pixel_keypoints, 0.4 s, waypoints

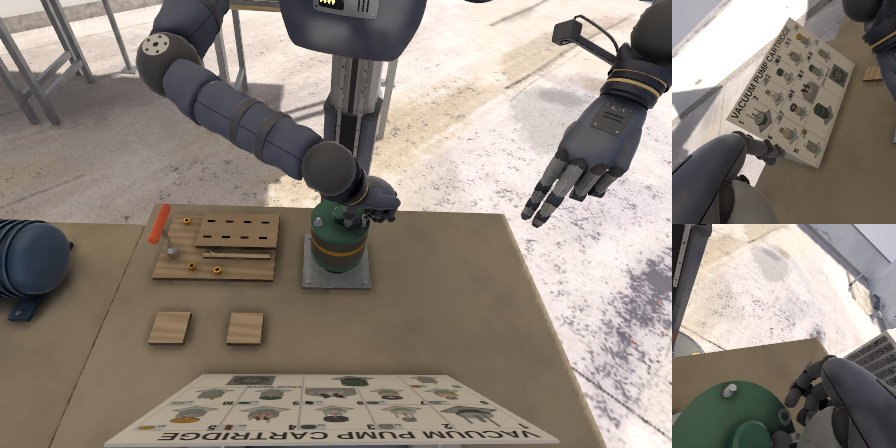R 54 -6 698, -4 65 76, 78 -46 43, 14, tips 17 27 106, 18 68 107, 6 43 74, -10 40 66, -21 39 59. L 300 -45 520, -6 66 75, 62 -56 55, 96, tips 15 12 123, 23 -105 125, 7 -106 126, -10 -40 66, -21 -39 60. Base. Camera 1490, 6 -66 -75

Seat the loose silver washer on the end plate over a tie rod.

R532425499518503497533489500t500500500i500500500m500500499r500500500l500500500 L759341500t500500500i500499500r500500500l500500499
